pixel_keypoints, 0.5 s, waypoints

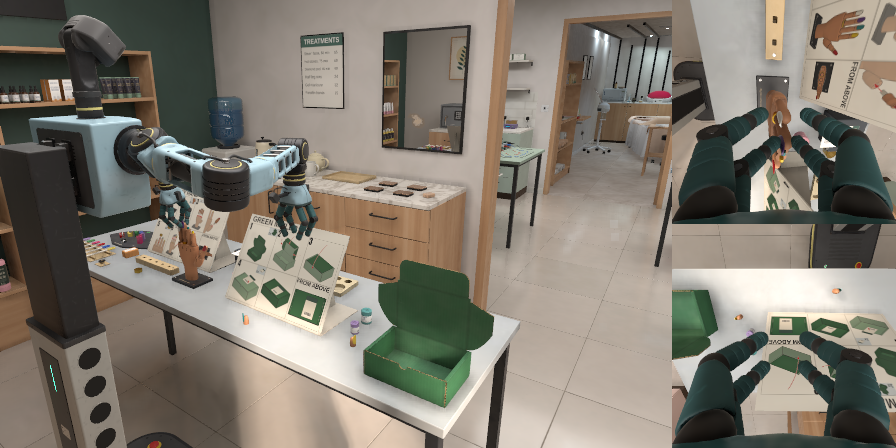R -108 21 1263, 1 95 30, -81 -17 56, 31, tips 19 -24 131, 19 24 131, -19 24 131, -19 -24 131. L -566 -7 1669, 11 90 43, 54 -42 73, 32, tips 19 24 131, 19 -24 131, -19 -11 132, -19 16 134. Base. Camera 1515, -1 -95 -30

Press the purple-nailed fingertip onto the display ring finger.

R471479499481545497464539501t500500500i500500499m500500499r500500499 L334450501350490503336501498t500505500i500495500m500495499r500505499 B500501500
